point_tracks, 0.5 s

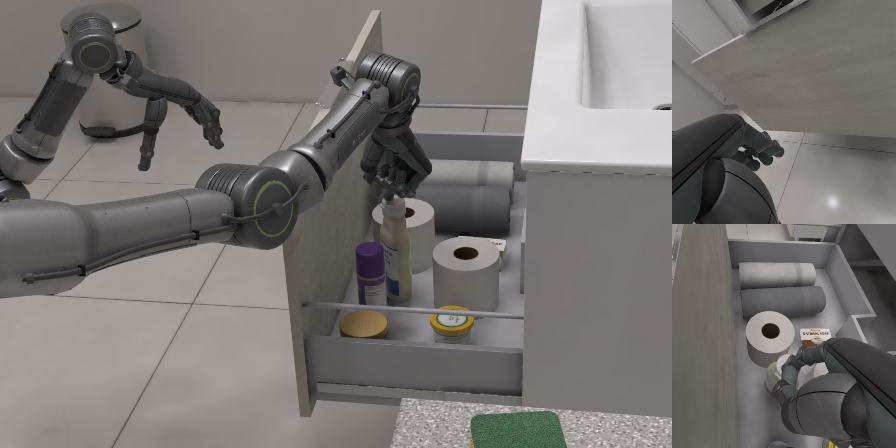R 51 -38 1784, -40 83 39, 66 -3 75, 0, tips 39 93 113, 33 129 145, 6 48 76, -12 45 70, -26 44 65. L -264 -124 1906, 6 87 48, -83 32 -46, 114, tips 18 13 147, 25 -124 148, 5 -124 149, -15 -125 145, -33 -123 122. Camera 1062, -7 -87 -49
0: (398.5, 134.5, 1.738)
1: (362.7, 199.5, 1.777)
2: (370.7, 199.3, 1.792)
3: (0.039, 0.093, 0.113)
4: (0.033, 0.129, 0.145)
5: (0.006, 0.048, 0.076)
6: (-0.012, 0.045, 0.070)
7: (-0.026, 0.044, 0.065)
10: (170.2, 84.3, 1.848)
11: (143.9, 161.5, 1.875)
12: (214.6, 138.9, 1.936)
13: (0.018, 0.013, 0.147)
14: (0.025, -0.124, 0.148)
15: (0.005, -0.124, 0.149)
16: (-0.015, -0.125, 0.145)
17: (-0.033, -0.123, 0.122)

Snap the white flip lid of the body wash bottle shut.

0: (399.6, 121.2, 1.710)
1: (365.1, 188.3, 1.750)
2: (373.5, 188.1, 1.764)
4: (0.034, 0.130, 0.144)
5: (0.006, 0.047, 0.077)
10: (170.1, 84.4, 1.848)
11: (143.8, 161.6, 1.876)
12: (214.5, 139.0, 1.937)
